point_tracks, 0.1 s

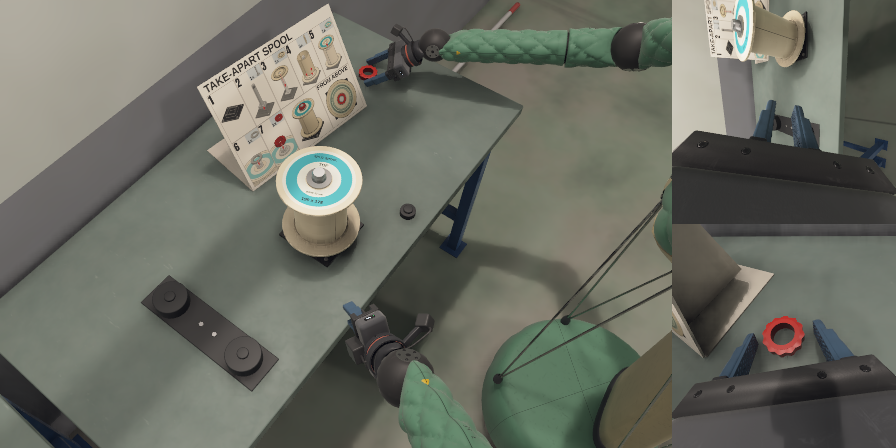R 99 -445 1756, -83 22 52, 11 -84 53, 78. L 30 166 1090, -36 -32 87, 25 87 43, 24. Camera 1258, -1 -54 -84
0: (405.5, 55.6, 1.694)
1: (367.7, 82.6, 1.730)
2: (370.4, 59.1, 1.782)
10: (380.0, 348.1, 0.985)
11: (354.6, 324.2, 1.099)
12: (348.7, 304.8, 1.080)

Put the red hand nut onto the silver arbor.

0: (405.5, 55.7, 1.695)
1: (368.2, 77.8, 1.741)
2: (369.8, 63.9, 1.772)
10: (380.2, 348.1, 0.985)
11: (354.7, 324.2, 1.099)
12: (348.9, 304.8, 1.080)
